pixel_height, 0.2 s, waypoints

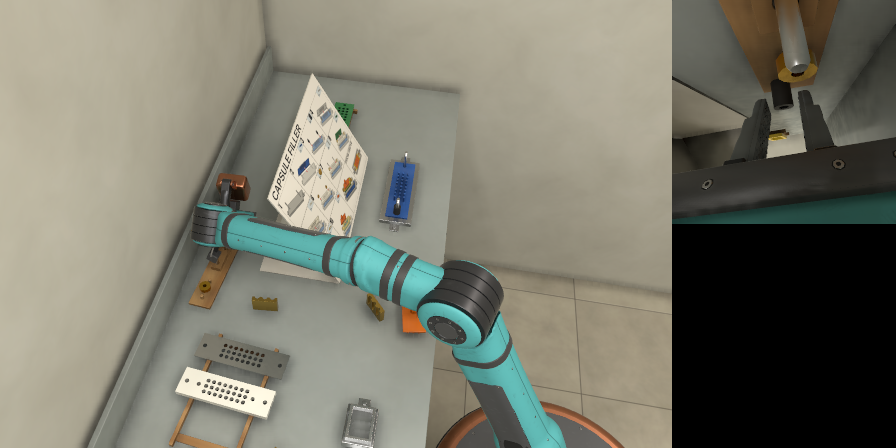R -227 1150 971, 12 71 70, -99 1 16, 28. Base. Camera 1185, 0 77 64, 100 -1 0

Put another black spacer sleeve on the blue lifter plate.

R240217032 B500500500
